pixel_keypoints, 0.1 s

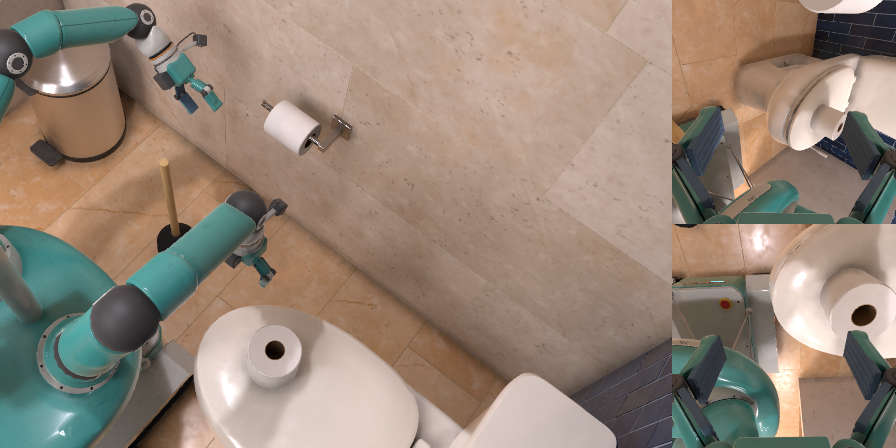R -178 80 1461, -12 43 89, 79 59 -18, 96. L -285 -251 1665, 52 71 47, 62 6 -78, 96. Camera 2061, 12 -43 -89

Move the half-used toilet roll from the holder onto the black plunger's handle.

R408522500 L339274508390326500367342503
